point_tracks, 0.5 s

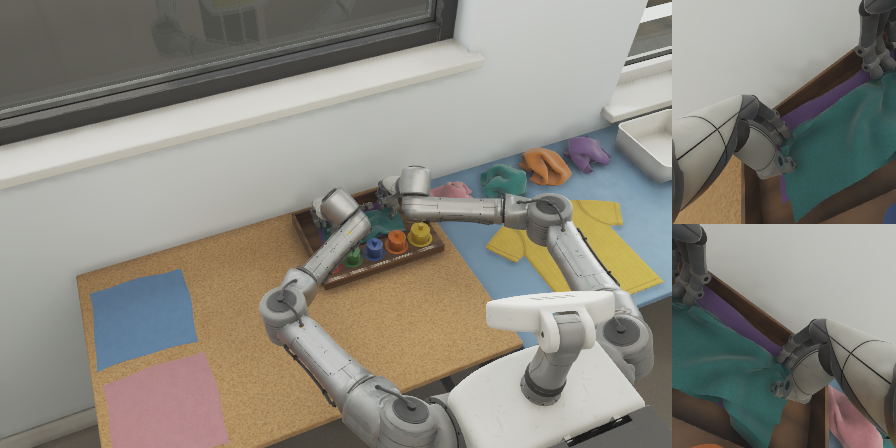R 153 -42 1823, 0 67 74, -37 -69 62, 30, tips 15 27 134, 25 74 136, 7 74 136, -12 74 132. L -18 12 1778, 1 68 74, 38 68 -63, 30, tips 15 -27 135, 25 -74 136, 6 -74 135, -11 -74 131. Base. Camera 1338, -2 -68 -73
0: (389.3, 179.2, 1.734)
1: (390.5, 214.5, 1.807)
2: (383.3, 203.0, 1.839)
3: (0.015, 0.027, 0.134)
4: (0.025, 0.074, 0.136)
5: (0.007, 0.074, 0.136)
6: (-0.012, 0.074, 0.132)
10: (328.2, 197.7, 1.689)
11: (332.2, 233.2, 1.762)
12: (325.7, 221.2, 1.793)
13: (0.015, -0.027, 0.135)
14: (0.025, -0.074, 0.136)
15: (0.006, -0.074, 0.135)
16: (-0.011, -0.074, 0.131)
base: (0.000, 0.000, 0.000)

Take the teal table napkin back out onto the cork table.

0: (389.5, 180.1, 1.736)
1: (390.5, 215.0, 1.810)
2: (383.6, 204.0, 1.840)
3: (0.015, 0.030, 0.134)
4: (0.025, 0.071, 0.136)
5: (0.007, 0.072, 0.135)
6: (-0.012, 0.072, 0.132)
10: (328.2, 198.4, 1.692)
11: (332.0, 233.6, 1.765)
12: (325.8, 222.1, 1.795)
13: (0.015, -0.030, 0.135)
14: (0.024, -0.072, 0.136)
15: (0.006, -0.072, 0.135)
16: (-0.011, -0.072, 0.131)
